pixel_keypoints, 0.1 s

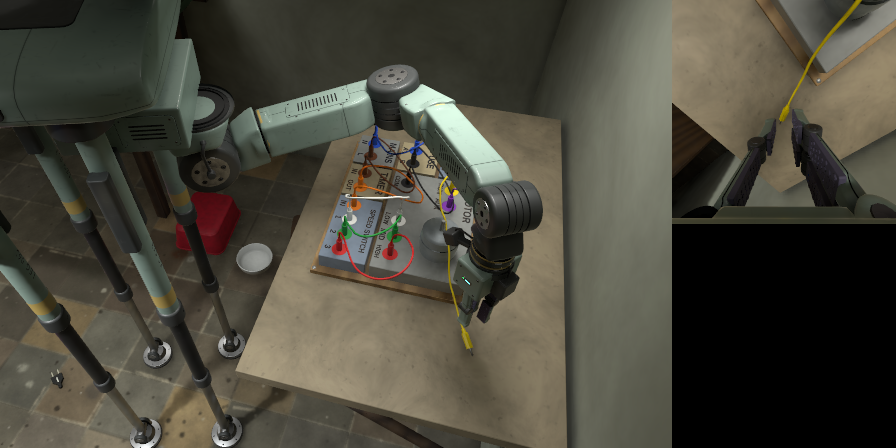R 226 147 870, 1 68 74, 82 -43 39, 20. Base. Camera 845, 0 -65 -76

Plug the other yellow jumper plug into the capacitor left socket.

R646584524621651526639635523 B500500500
